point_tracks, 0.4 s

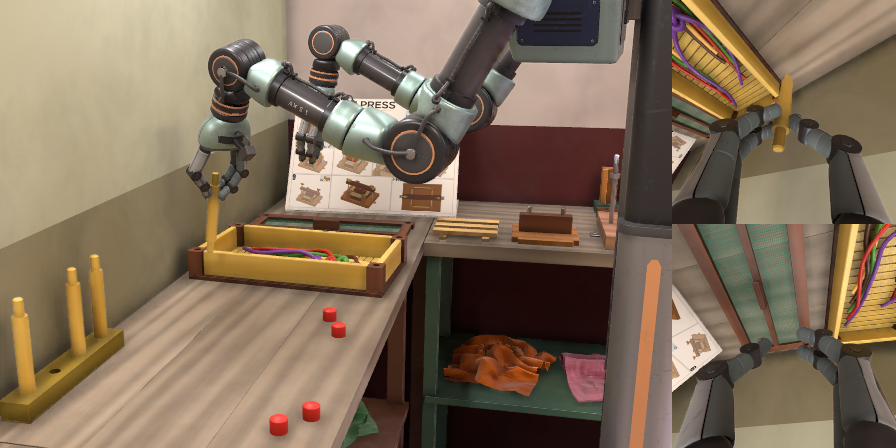R -51 -149 1693, -16 94 31, -36 24 -90, 28, tips 0 -23 146, 12 22 147, -12 22 147. L -209 -59 1369, -24 80 55, -80 15 -57, 8, tips 0 13 144, 12 -11 146, -12 -14 147. Base. Camera 1278, 0 -97 -26
0: (319.7, 96.6, 1.655)
1: (315.2, 150.7, 1.714)
2: (306.5, 154.3, 1.671)
3: (0.000, -0.023, 0.146)
4: (0.012, 0.022, 0.147)
5: (-0.012, 0.022, 0.147)
10: (224.6, 127.6, 1.303)
11: (206.0, 189.3, 1.361)
12: (220.4, 187.3, 1.377)
13: (0.000, 0.013, 0.144)
14: (0.012, -0.011, 0.146)
15: (-0.012, -0.014, 0.147)
base: (0.000, 0.000, 0.000)

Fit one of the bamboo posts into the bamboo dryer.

0: (319.5, 96.7, 1.655)
1: (315.0, 150.8, 1.714)
2: (306.3, 154.4, 1.671)
10: (214.3, 119.6, 1.364)
11: (200.9, 178.5, 1.427)
12: (211.3, 177.3, 1.437)
13: (0.000, -0.009, 0.133)
14: (0.012, 0.005, 0.138)
15: (-0.012, 0.007, 0.137)
